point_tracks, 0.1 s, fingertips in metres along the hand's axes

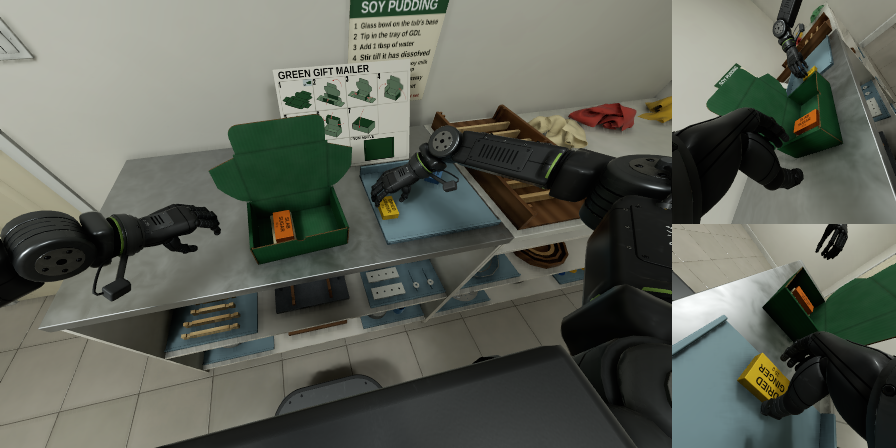R 148 -64 660, -3 47 88, -98 14 -11, 58, tips 12 4 105, 18 75 106, 3 74 106, -10 74 102, -23 74 92. L -264 29 478, 7 33 94, -72 67 -18, 40, tips 13 -13 104, 18 -65 105, 3 -65 105, -10 -66 102, -23 -67 92. Base. Head -12 52. Camera 534, 0 -61 -79
0: (400.5, 171.0, 0.554)
1: (402.0, 198.1, 0.664)
2: (375.0, 201.7, 0.656)
3 thumb: (0.012, 0.004, 0.105)
4 index: (0.018, 0.075, 0.106)
5 middle: (0.003, 0.074, 0.106)
6 ring: (-0.010, 0.074, 0.102)
7 little: (-0.023, 0.074, 0.092)
10: (156.5, 216.1, 0.365)
11: (190.3, 248.0, 0.473)
12: (215.0, 227.8, 0.484)
13 thumb: (0.013, -0.013, 0.104)
14 index: (0.018, -0.065, 0.105)
15 middle: (0.003, -0.065, 0.105)
16 ring: (-0.010, -0.066, 0.102)
17 little: (-0.023, -0.067, 0.092)
base: (0.000, 0.000, 0.000)
head: (-0.209, 0.906)

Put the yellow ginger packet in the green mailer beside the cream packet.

0: (398.5, 178.6, 0.572)
1: (396.8, 204.1, 0.681)
2: (377.6, 206.9, 0.675)
3 thumb: (0.012, 0.015, 0.105)
4 index: (0.018, 0.063, 0.106)
5 middle: (0.003, 0.062, 0.106)
6 ring: (-0.010, 0.062, 0.102)
7 little: (-0.023, 0.064, 0.091)
10: (156.4, 216.1, 0.365)
11: (190.3, 248.1, 0.472)
12: (215.0, 227.8, 0.483)
14 index: (0.018, -0.066, 0.105)
15 middle: (0.003, -0.066, 0.105)
